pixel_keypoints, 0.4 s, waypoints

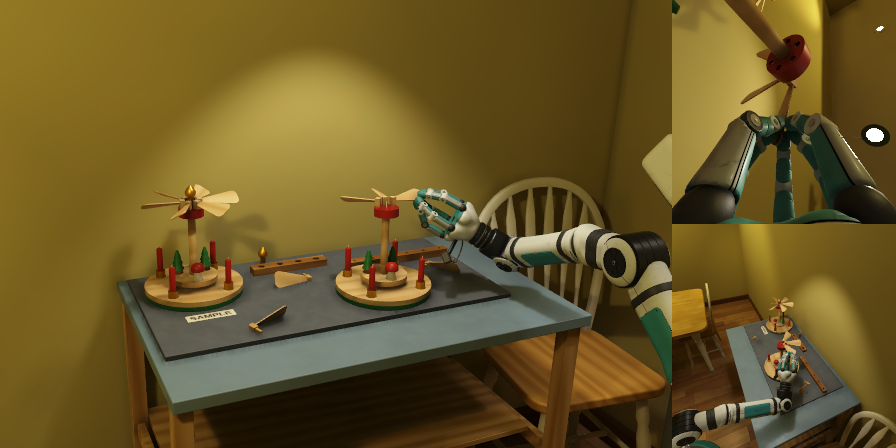R 204 -59 1842, -85 -52 -4, 51 -83 -24, 7, tips 0 -13 146, 12 -3 147, 6 9 148, -7 9 148, -14 -6 146. Base. Camera 772, 2 -95 -33

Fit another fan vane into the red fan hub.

R626502500580473501588454500t500493500i506498500m504506499r496506499l492498500 B500500500
